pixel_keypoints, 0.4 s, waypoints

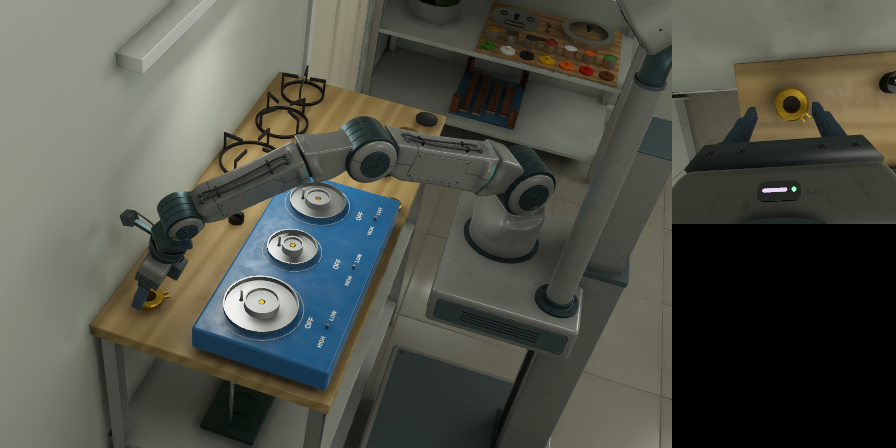R -364 124 1599, -41 62 67, 29 -61 74, 79. Base. Camera 1246, 11 -74 -66

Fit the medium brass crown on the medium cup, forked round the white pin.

R331538505304617506322571502 B500500500
